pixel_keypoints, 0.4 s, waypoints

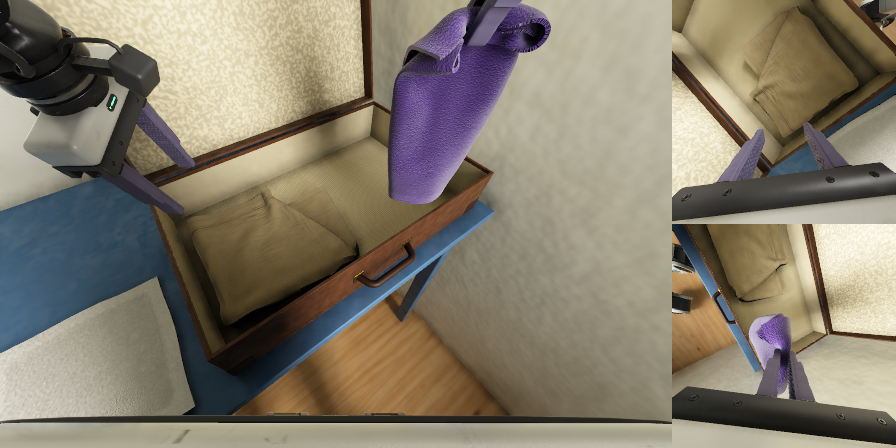R 152 -215 275, -7 23 97, -8 -97 22, 13. L -241 -62 391, 1 37 93, 0 93 -37, 71. Base. Head 0 52. Camera 478, 0 -62 -78

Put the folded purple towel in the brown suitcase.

R760066497644215501639184496 L279352500335477500348399500 B508500598
